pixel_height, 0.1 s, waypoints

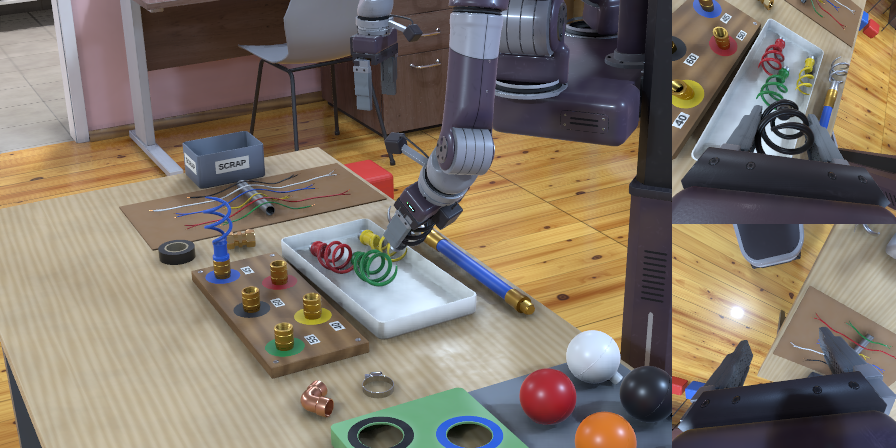R 52 625 2048, 0 100 0, -47 0 -88, 94. L 83 679 1547, -31 75 59, 76 -18 62, 60. Camera 803, -2 40 92, 100 4 0

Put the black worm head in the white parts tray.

R376095178500500500500 L421239100504511513494
